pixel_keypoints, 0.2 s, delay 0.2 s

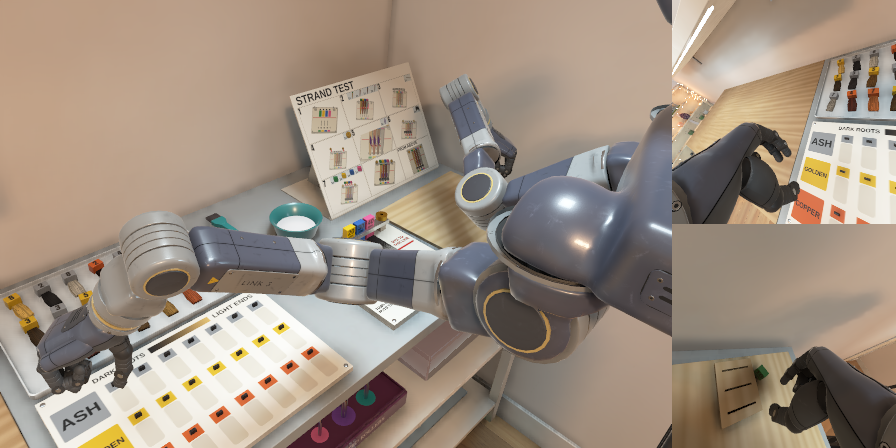R 373 -114 1262, -3 83 55, 100 2 2, 17, tips 15 24 125, 15 70 126, 7 43 74, -10 40 66, -22 39 60. L -293 190 645, -3 83 56, 100 3 0, 36, tips 16 -21 124, 24 -72 126, 6 -72 125, -10 -40 66, -22 -39 60. Base. Camera 692, 3 -83 -56

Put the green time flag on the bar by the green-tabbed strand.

R677376535660440537673442531t500500500i500500500m500500500r500500500l501500500 L239620500287728500239726500t500500500i500500500m500500500r500500499l501499500 B500500500
